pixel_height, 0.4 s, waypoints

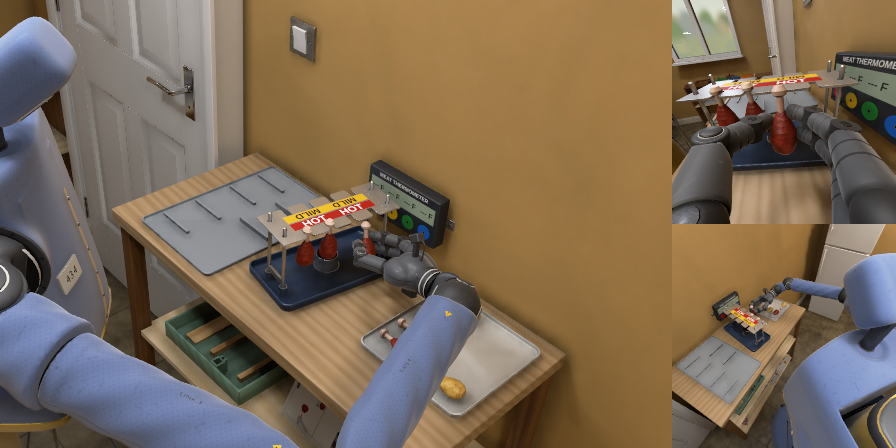R 131 971 1298, -56 17 81, 83 17 54, 21, tips 0 -25 176, 15 12 178, -15 27 178. Base. Camera 1103, 4 58 81, 100 -6 0

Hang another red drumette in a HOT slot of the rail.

R366243131503499503486t500508498i500492497m500496499 B500500500
